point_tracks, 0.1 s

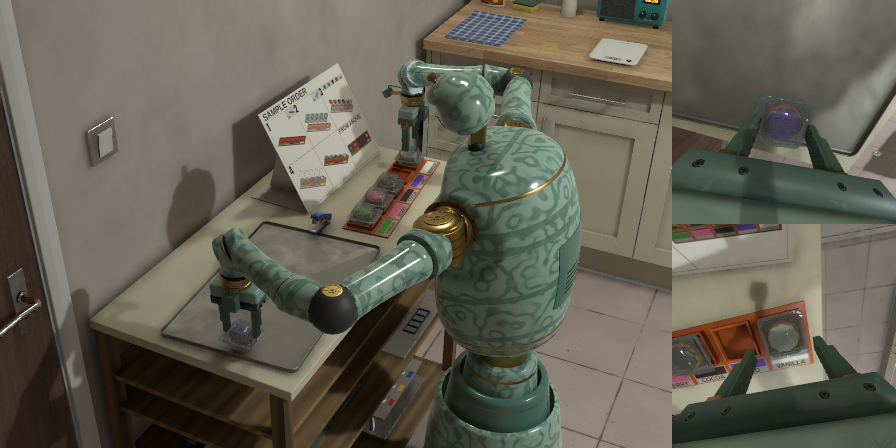R 220 -245 2662, 1 85 52, 39 -48 78, 79. L -206 228 1967, 2 85 53, 94 17 -31, 61. Base. Camera 1275, -1 -85 -53
0: (411.1, 102.3, 2.599)
1: (404.1, 146.8, 2.623)
2: (414.9, 133.1, 2.700)
10: (236.1, 283.0, 1.903)
11: (257.5, 331.4, 1.955)
12: (224.0, 323.8, 1.980)
base: (0.000, 0.000, 0.000)

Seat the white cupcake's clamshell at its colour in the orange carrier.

0: (410.9, 102.3, 2.599)
1: (403.8, 146.8, 2.623)
2: (414.7, 133.0, 2.700)
10: (237.0, 284.2, 1.904)
11: (265.9, 334.7, 1.950)
12: (215.8, 322.5, 1.987)
